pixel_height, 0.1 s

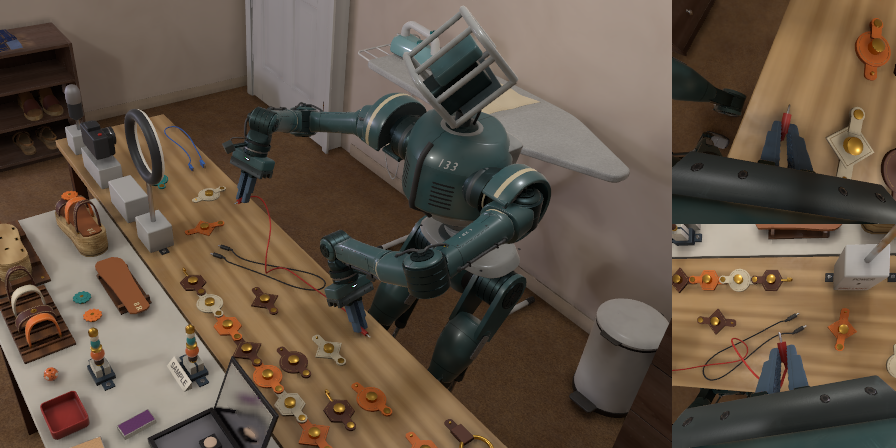R -190 1037 1531, -24 93 -28, -76 0 65, 10. L 120 1193 1228, 32 87 -37, -74 -1 -67, 10. Base. Camera 1211, 3 59 81, 100 -5 0

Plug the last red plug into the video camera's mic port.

R245197188500500500490 L360316047500501500490 B500500500
